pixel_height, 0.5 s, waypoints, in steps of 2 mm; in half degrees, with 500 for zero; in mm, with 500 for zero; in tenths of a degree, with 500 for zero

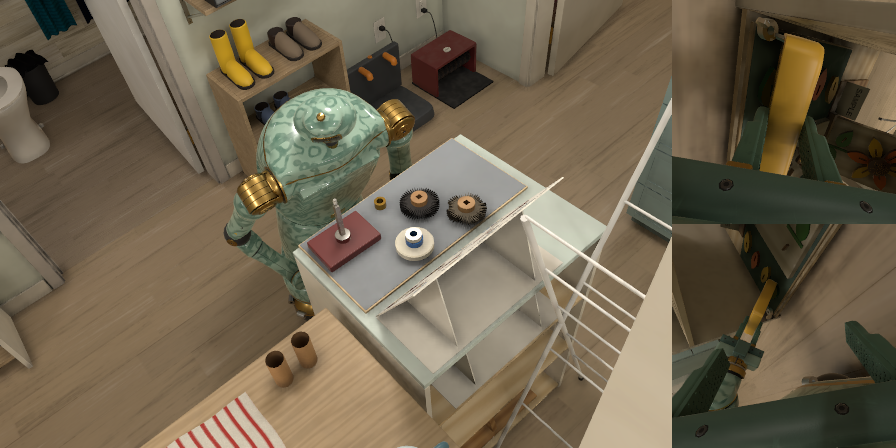R -234 1846 1212, 80 60 -6, -60 79 -8, 110. L 85 1958 1279, 42 74 -53, 45 -67 -58, 29. Base. Camera 2113, -12 76 64, 99 15 0

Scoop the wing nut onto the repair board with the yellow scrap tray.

L434289077501500501490 B500500500
